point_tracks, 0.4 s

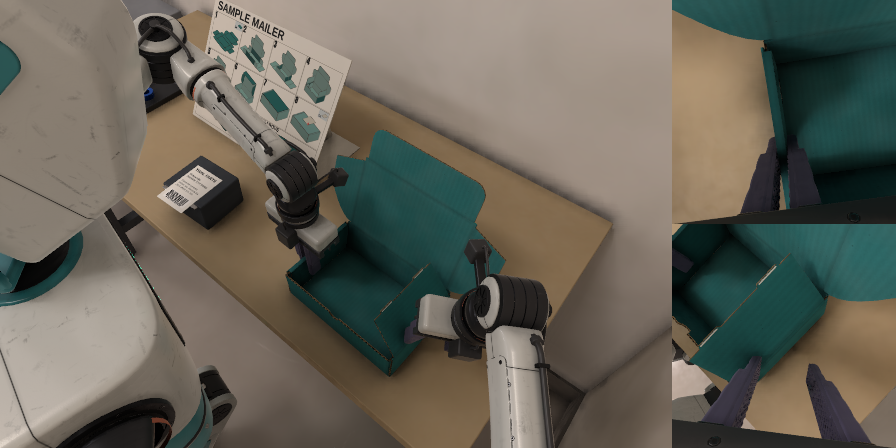R 150 183 736, -15 37 92, 97 21 8, 55. L -49 78 895, 6 57 82, 73 53 -43, 9. Base. Camera 790, 0 -62 -78
0: (459.2, 325.4, 0.626)
1: (406.4, 333.4, 0.733)
2: (451.9, 342.4, 0.739)
10: (302.3, 228.4, 0.796)
11: (315.2, 267.5, 0.888)
12: (304.7, 259.0, 0.901)
base: (0.000, 0.000, 0.000)

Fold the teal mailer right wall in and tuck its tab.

0: (453.0, 332.0, 0.636)
1: (397.9, 321.7, 0.746)
2: (435.6, 347.8, 0.751)
10: (302.5, 229.1, 0.797)
11: (313.7, 266.8, 0.891)
12: (306.5, 260.8, 0.899)
